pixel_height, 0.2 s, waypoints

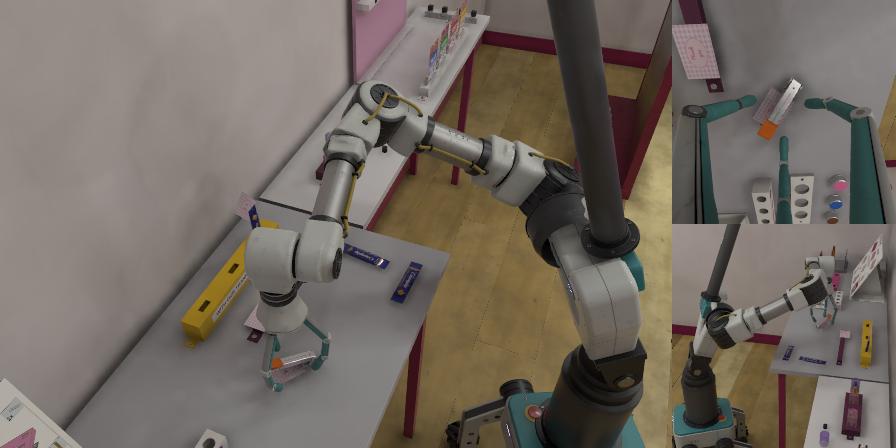R -119 917 616, 0 100 0, 55 -1 -83, 80, tips 0 -54 200, 36 21 200, -37 21 200. Base. Camera 947, -3 68 74, 100 4 0

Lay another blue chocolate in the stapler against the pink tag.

R302342060500469501516t500496500i509505500m492505500 B500500500
